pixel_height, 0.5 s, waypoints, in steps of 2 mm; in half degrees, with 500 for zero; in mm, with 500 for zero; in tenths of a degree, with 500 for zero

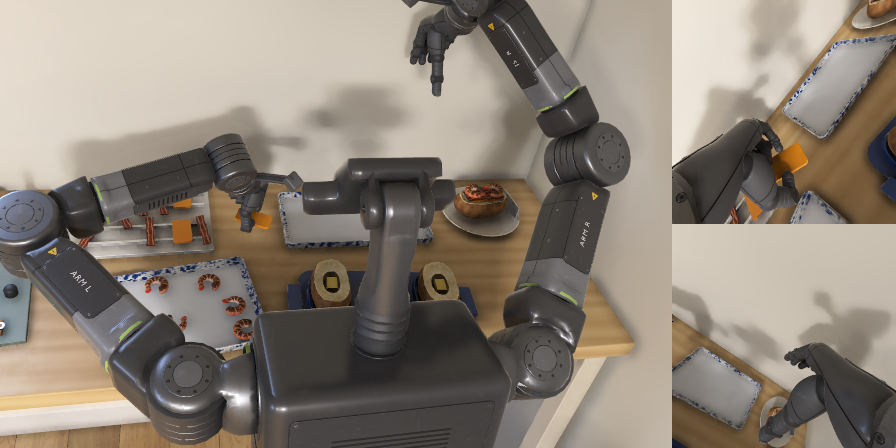R 216 505 1051, 0 100 0, -19 0 98, 96, tips 15 -12 123, 21 106 124, 4 106 125, -13 107 122, -28 104 102. L -69 783 944, 0 100 0, -18 0 -98, 19, tips 17 -23 107, 17 -69 108, 6 -44 64, -10 -41 58, -22 -41 52. Base. Camera 1732, 7 63 77, 99 -11 0

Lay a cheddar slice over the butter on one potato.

R426072613500500500500 L351244474500571499484t499497498i500505498m500500500r500501501l501501501
